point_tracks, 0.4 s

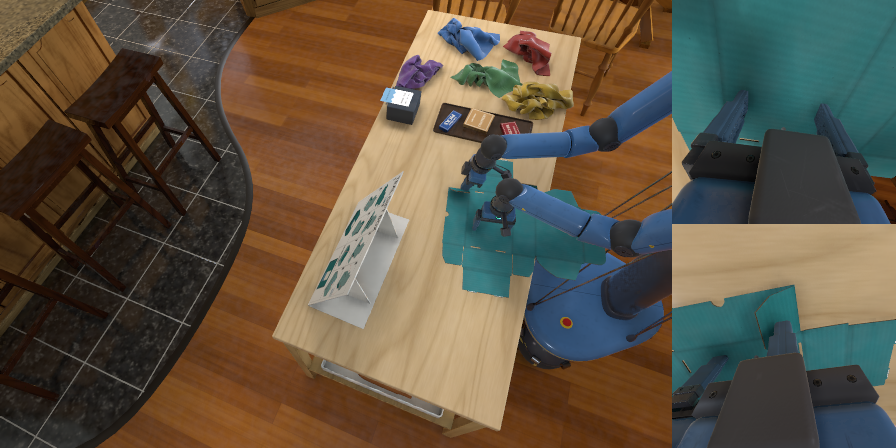R 452 -131 1471, -11 45 89, 22 -86 46, 0. L 522 13 1427, 7 49 87, 98 14 -16, 90. Base. Camera 1296, -7 -49 -87
0: (478.7, 165.8, 1.364)
1: (464.4, 187.8, 1.466)
2: (464.8, 183.1, 1.475)
10: (498.8, 208.2, 1.323)
11: (506.2, 229.1, 1.418)
12: (472.5, 224.4, 1.435)
base: (0.000, 0.000, 0.000)

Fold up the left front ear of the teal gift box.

0: (476.6, 174.2, 1.385)
1: (462.3, 195.3, 1.487)
2: (462.7, 190.6, 1.496)
10: (498.2, 209.7, 1.330)
11: (505.6, 230.3, 1.425)
12: (472.1, 225.6, 1.442)
